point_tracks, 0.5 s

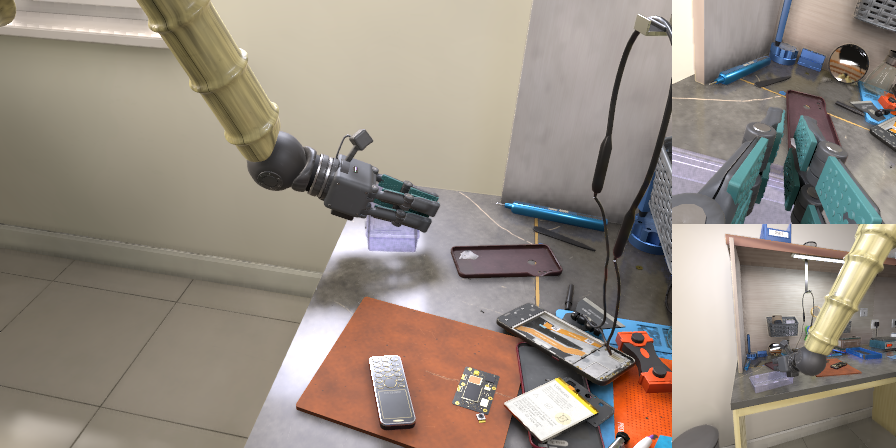R 130 -21 982, 94 31 13, -6 54 -84, 13. Camera 563, 0 -85 -53
0: (346.4, 184.0, 0.966)
1: (420.3, 203.7, 0.996)
2: (421.5, 214.9, 0.969)

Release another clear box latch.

0: (346.0, 183.4, 0.965)
1: (420.4, 199.3, 1.001)
2: (422.1, 216.0, 0.960)
